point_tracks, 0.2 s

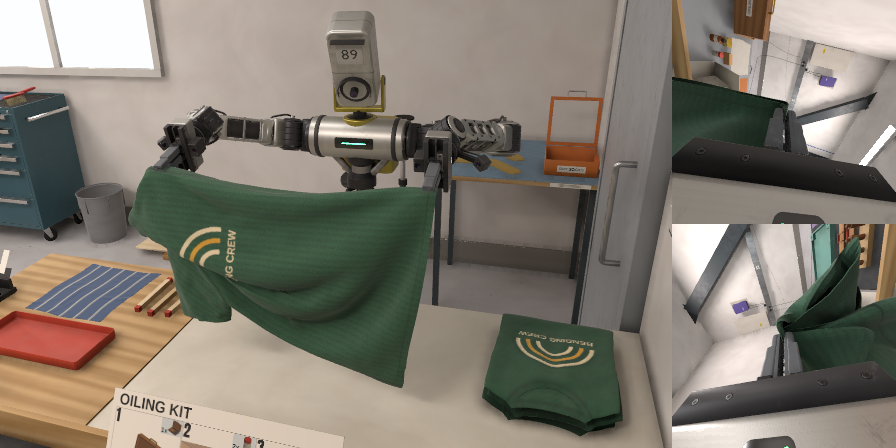R -370 -118 1258, -31 60 -74, 12 80 59, 4. L 169 -64 1081, -30 59 -75, -11 -80 -59, 5. Base. Camera 1729, -4 -91 -40
0: (188.3, 139.4, 1.347)
1: (158.9, 162.3, 1.250)
2: (162.2, 172.0, 1.265)
10: (439.1, 154.5, 1.171)
11: (427.8, 182.1, 1.074)
12: (428.1, 193.7, 1.088)
base: (0.000, 0.000, 0.000)

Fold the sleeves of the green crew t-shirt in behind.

0: (194.4, 145.5, 1.374)
1: (167.5, 173.3, 1.285)
2: (170.5, 180.6, 1.298)
10: (440.1, 160.9, 1.198)
11: (429.2, 192.9, 1.106)
12: (429.7, 204.0, 1.124)
